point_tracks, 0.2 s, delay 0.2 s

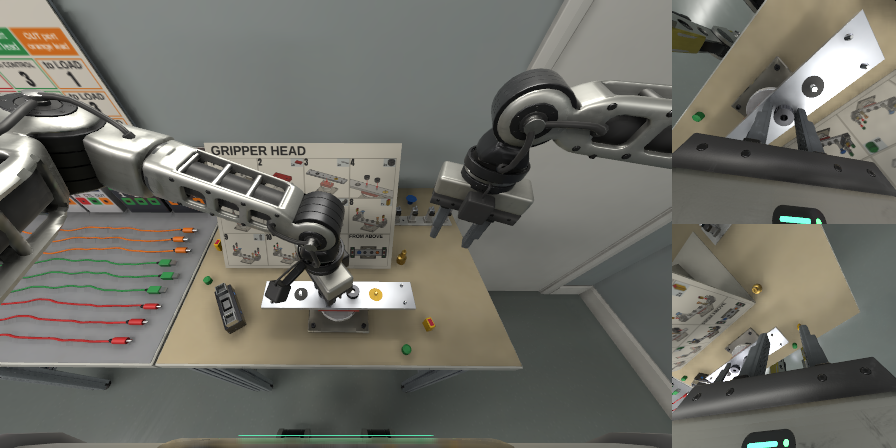R 200 19 389, 0 66 75, 91 32 -28, 42. L -23 134 446, 0 66 75, -55 -63 55, 32. Base. Head 0 49. Camera 1359, 0 -66 -75
0: (484.8, 177.6, 0.299)
1: (431.8, 228.0, 0.398)
2: (469.4, 239.8, 0.380)
10: (320.8, 257.6, 0.356)
11: (317.1, 280.3, 0.461)
12: (330.7, 301.1, 0.432)
base: (0.000, 0.000, 0.000)
head: (0.000, 0.851)

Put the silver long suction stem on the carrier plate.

10: (320.9, 257.5, 0.356)
11: (317.0, 279.8, 0.462)
12: (331.0, 301.5, 0.431)
head: (0.000, 0.850)
